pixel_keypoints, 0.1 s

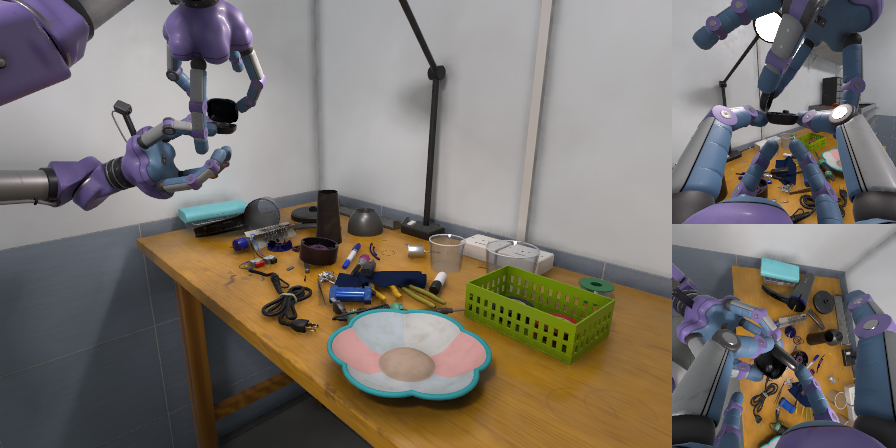R -205 -219 777, -4 61 79, 99 12 -4, 49, tips 0 -33 178, 115 0 177, 2 35 178, -116 0 177. L -213 -145 787, 95 -26 -15, -25 -43 -87, 41, tips 0 36 179, 39 -4 178, 0 -25 173, -24 0 173. Camera 351, -2 -96 -29

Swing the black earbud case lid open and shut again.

R369227484367320485398325486t500515493i500500500m501478490r500500500 L323407500376368509388390492t501489495i483512494m500502499r502500499
